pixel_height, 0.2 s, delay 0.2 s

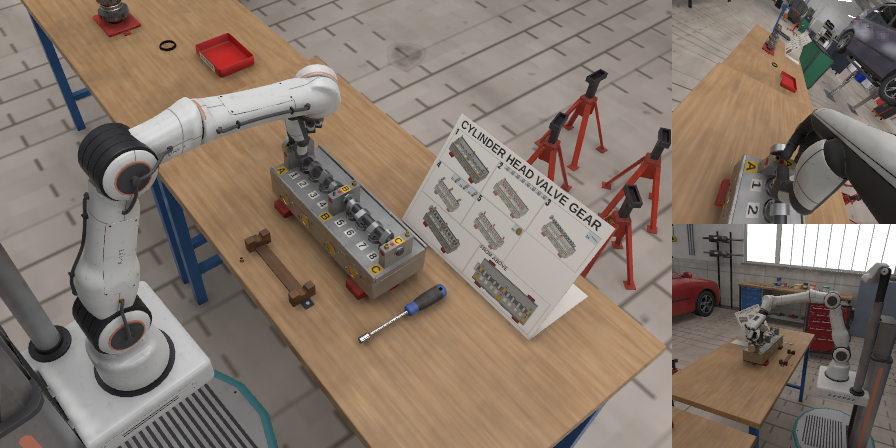R -99 1019 1117, -1 100 0, -27 0 96, 1, tips 24 51 155, 25 84 157, 9 62 105, -14 57 94, -31 55 84. Base. Camera 1178, 0 76 65, 100 0 0

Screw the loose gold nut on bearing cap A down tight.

R295145158500500500501t500499500i500500500m499500501r500500500l500500500
